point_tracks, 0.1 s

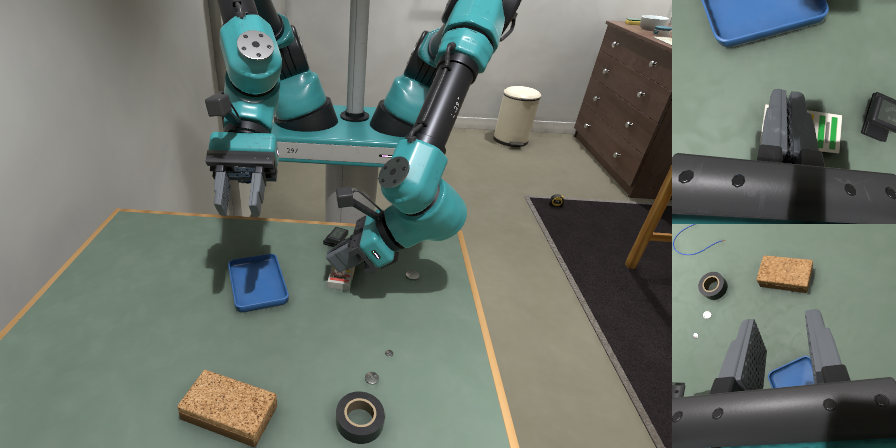R -138 -29 638, -3 92 -39, -100 -3 0, 36. L 5 60 781, -77 45 46, 18 -54 82, 2. Camera 537, 2 -83 -55
0: (246.3, 131.0, 0.685)
1: (257.2, 203.1, 0.638)
2: (217.2, 201.8, 0.638)
10: (395.2, 227.1, 0.726)
11: (338.7, 254.1, 0.790)
12: (336.5, 261.8, 0.772)

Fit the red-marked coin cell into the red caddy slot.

0: (246.4, 131.0, 0.685)
1: (257.2, 203.1, 0.638)
2: (217.3, 201.8, 0.638)
10: (395.1, 228.2, 0.727)
11: (338.6, 255.4, 0.790)
12: (336.6, 262.4, 0.774)
